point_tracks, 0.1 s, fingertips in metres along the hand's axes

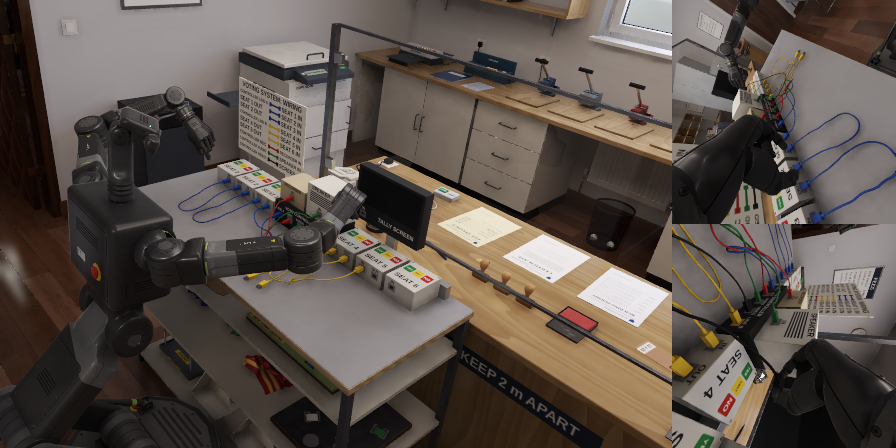R 54 -30 1915, 46 39 80, -67 -43 60, 7, tips 15 31 124, 15 61 125, 7 45 63, -10 43 56, -22 42 51. L -478 -252 2125, 17 72 67, -67 -42 61, 20, tips 15 -22 125, 15 -71 126, 6 -43 74, -10 -40 66, -21 -39 59. Base. Camera 1941, 9 -87 -49
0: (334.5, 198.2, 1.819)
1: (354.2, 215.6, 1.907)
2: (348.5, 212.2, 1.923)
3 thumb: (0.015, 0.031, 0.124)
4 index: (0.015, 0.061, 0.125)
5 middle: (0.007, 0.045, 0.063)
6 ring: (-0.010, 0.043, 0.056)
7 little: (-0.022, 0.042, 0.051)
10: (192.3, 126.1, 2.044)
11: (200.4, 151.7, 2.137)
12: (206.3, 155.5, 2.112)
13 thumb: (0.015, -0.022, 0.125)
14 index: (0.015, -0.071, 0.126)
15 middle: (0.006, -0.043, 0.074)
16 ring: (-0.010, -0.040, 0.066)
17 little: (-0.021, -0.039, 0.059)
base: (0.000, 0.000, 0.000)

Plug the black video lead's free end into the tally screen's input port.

0: (335.1, 197.8, 1.820)
1: (354.2, 214.7, 1.910)
2: (350.0, 212.2, 1.922)
3 thumb: (0.017, 0.050, 0.118)
4 index: (0.018, 0.043, 0.118)
5 middle: (0.007, 0.046, 0.063)
7 little: (-0.021, 0.041, 0.052)
10: (192.3, 126.1, 2.044)
11: (200.4, 151.6, 2.137)
12: (206.3, 155.5, 2.112)
13 thumb: (0.015, -0.022, 0.124)
14 index: (0.015, -0.070, 0.126)
